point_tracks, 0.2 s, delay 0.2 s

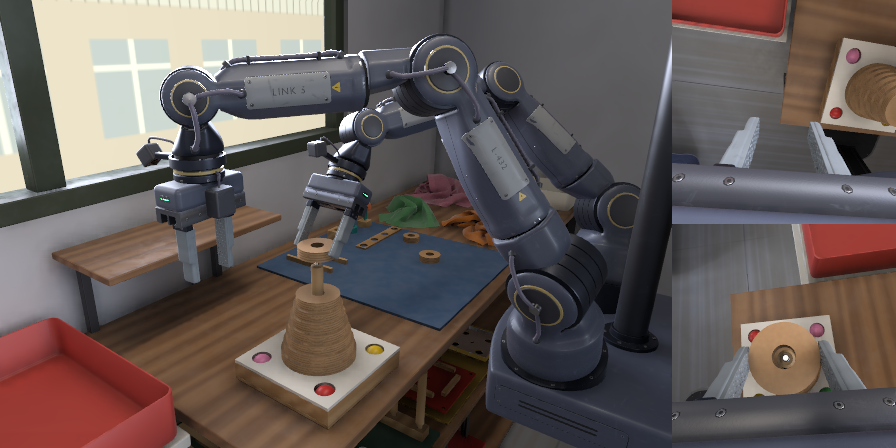R -32 37 881, -36 92 -14, -77 -21 60, 69. L -172 55 689, 1 94 33, 56 -28 77, 50. Base. Camera 591, 0 -94 -34
0: (341.3, 181.4, 0.898)
1: (336.5, 250.8, 0.855)
2: (298.0, 238.9, 0.908)
10: (199.0, 177.6, 0.649)
11: (226.9, 255.2, 0.716)
12: (187.8, 273.0, 0.662)
base: (0.000, 0.000, 0.000)

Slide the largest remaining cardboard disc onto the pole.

0: (340.6, 194.5, 0.907)
1: (335.5, 263.7, 0.864)
2: (298.0, 251.4, 0.916)
10: (199.1, 177.6, 0.649)
11: (227.0, 255.2, 0.716)
12: (187.9, 272.9, 0.662)
